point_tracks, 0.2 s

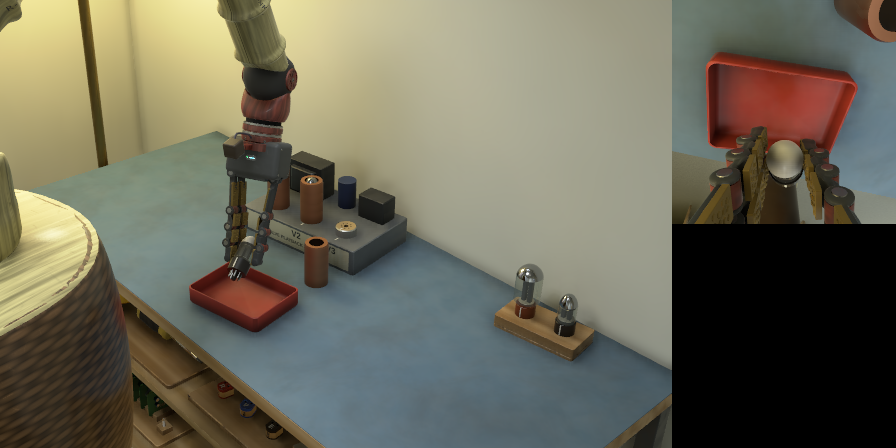R -143 42 1472, -14 98 14, 91 19 -37, 28. Camera 1658, 1 -87 -49
0: (255.5, 175.3, 1.455)
1: (232.7, 246.5, 1.481)
2: (258.8, 252.4, 1.463)

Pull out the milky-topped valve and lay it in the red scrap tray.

0: (257.8, 182.5, 1.464)
1: (233.8, 253.2, 1.483)
2: (253.5, 258.5, 1.469)
